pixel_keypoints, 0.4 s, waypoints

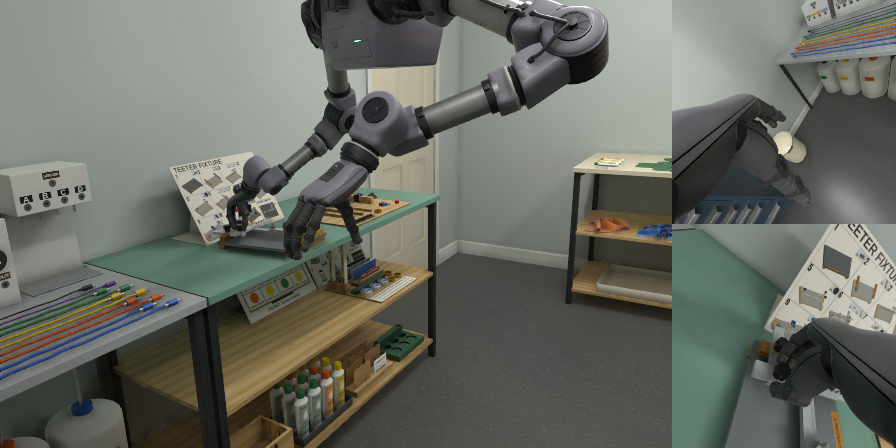R -321 8 1823, 5 96 26, -73 -14 66, 28, tips 15 25 124, 22 67 125, 5 68 126, -11 41 63, -27 38 57. L -19 31 903, 4 96 26, 91 -14 38, 96, tips 15 12 123, 26 -105 124, 5 -106 125, -16 -106 122, -40 -102 103. Base. Camera 541, -4 -97 -26

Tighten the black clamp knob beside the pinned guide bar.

R401449500412501507395502491t500499500i500501501m500500500r500500503l500500503 L484420500 B500500500
